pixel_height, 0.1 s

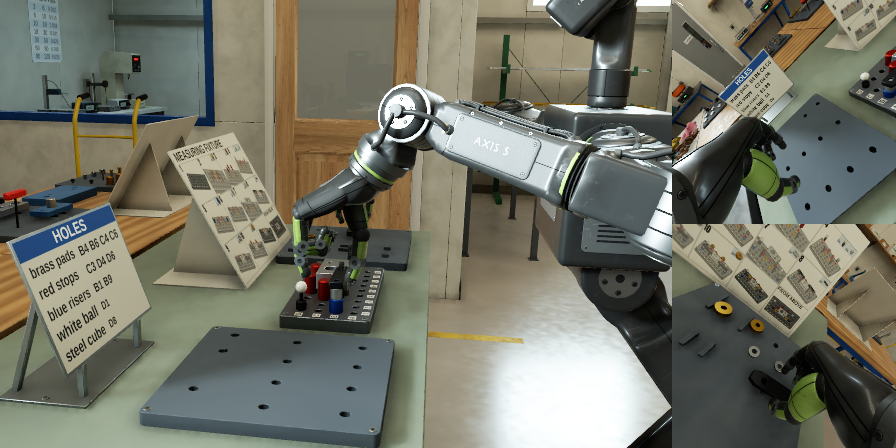R 49 358 1615, -1 100 0, -99 -1 14, 25, tips 15 19 124, 15 75 125, 6 43 74, -10 40 66, -21 40 59. L -5 243 798, 0 100 0, 95 0 -32, 28, tips 15 -17 124, 15 -77 125, 6 -43 75, -10 -40 66, -22 -39 60. Base. Camera 399, 0 22 97, 100 -2 0

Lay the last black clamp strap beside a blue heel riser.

R352221035500501499494t500504500i500495500m500500500r500500500l500500500 L327269157t500500500i500499500m500500500r500500500l500500500 B500500500
